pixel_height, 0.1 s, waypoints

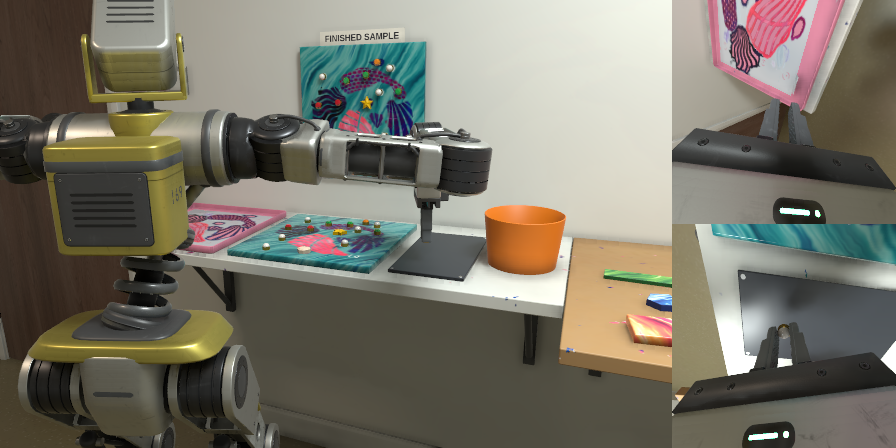R 185 347 1156, 1 100 0, 7 0 100, 16. L -570 284 1363, 24 82 52, -34 57 -75, 14. Base. Camera 416, -1 27 96, 100 2 0

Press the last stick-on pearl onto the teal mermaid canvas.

R392232070500500500484 L108193131501499500500 B500500500
